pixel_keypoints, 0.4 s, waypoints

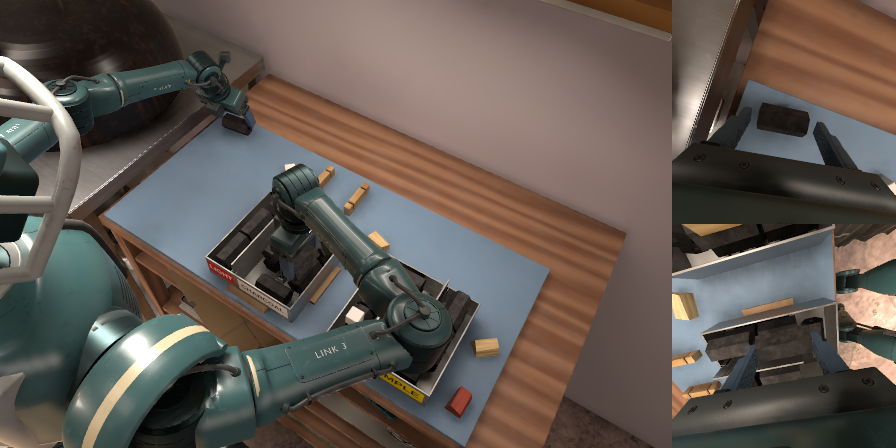R -67 66 988, -1 60 80, -55 66 -50, 70. L -257 -274 1303, 15 29 95, 90 35 -25, 87. Base. Camera 944, 1 -60 -80

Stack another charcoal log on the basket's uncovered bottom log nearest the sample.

R463506523477539519453583523 L383307508414351509385336505 B500500500
